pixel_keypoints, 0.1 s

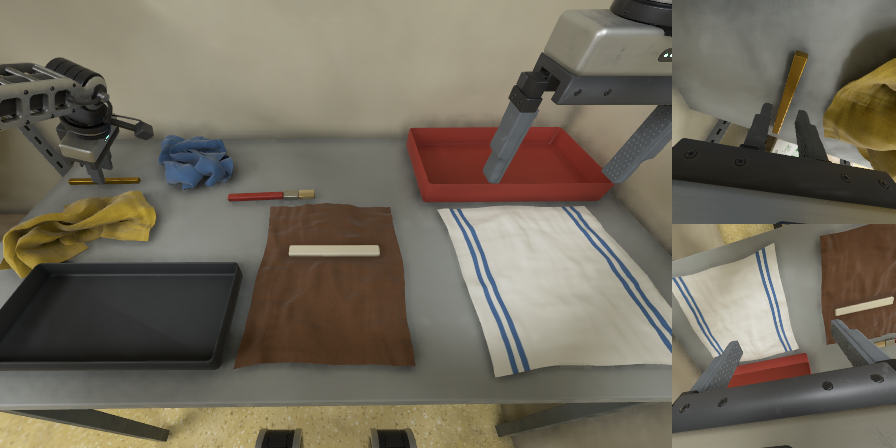R 214 -54 277, 0 66 75, -100 0 0, 110. L -495 -112 607, -42 51 75, 3 84 -55, 30. Base. Head 0 49. Camera 417, 0 -66 -75

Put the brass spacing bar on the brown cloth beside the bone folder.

R826192499 L257364518264437518273414512 B500500500 E500501
